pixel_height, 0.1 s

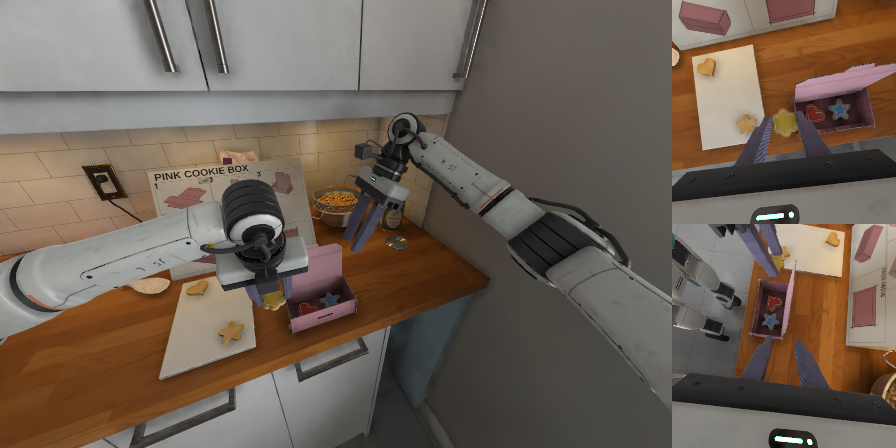R 39 310 434, -39 91 -15, -36 0 93, 40. L -130 364 319, -13 93 35, 94 1 34, 45. Base. Camera 460, 0 52 86, 100 0 0

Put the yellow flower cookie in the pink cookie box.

R351240150500500500500 L292289088501497499490 B500500500
